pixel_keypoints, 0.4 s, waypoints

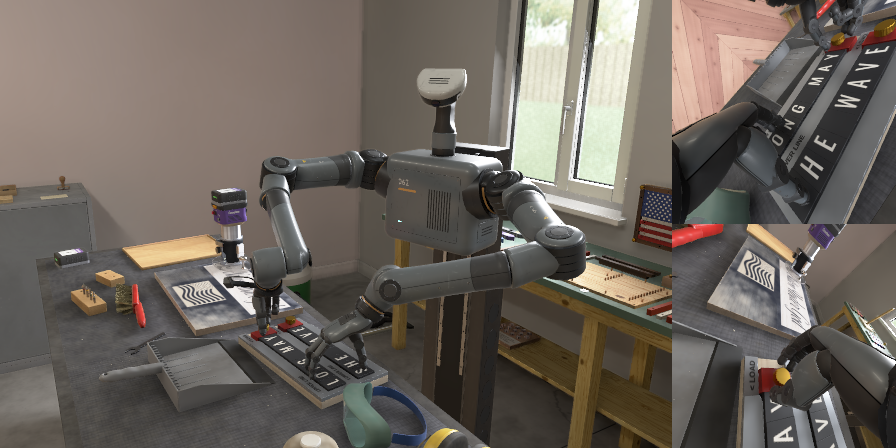R -182 251 1424, -1 97 26, -10 -26 96, 34, tips 17 22 123, 26 72 125, 6 72 125, -13 40 67. L 5 309 1253, -2 97 25, 99 -2 16, 96, tips 17 10 122, 29 -106 123, 6 -108 124, -18 -107 121. Base. Camera 674, 1 -96 -27

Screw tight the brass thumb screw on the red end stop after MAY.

R425582500426656502427644497t500503500i499497500m500497500r500500500 L501637500527709501475716501t500497500m500503502
